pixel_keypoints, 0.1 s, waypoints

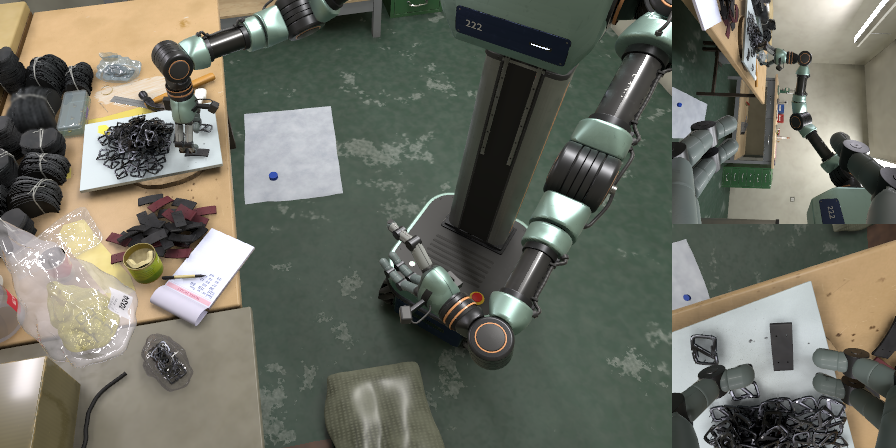R -358 -210 1311, -2 60 80, -5 80 -60, 46, tips 0 -32 129, 12 30 130, -12 31 131. L 101 39 923, -59 -62 51, -2 -62 -79, 84, tips 0 51 146, 12 -50 147, -12 -50 147. Camera 985, -3 -60 -80

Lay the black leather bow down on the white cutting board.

R348306484361351484356376487t500500501i500500500m500499500 L602601500557507502553555498t500500500i500500500m500500500
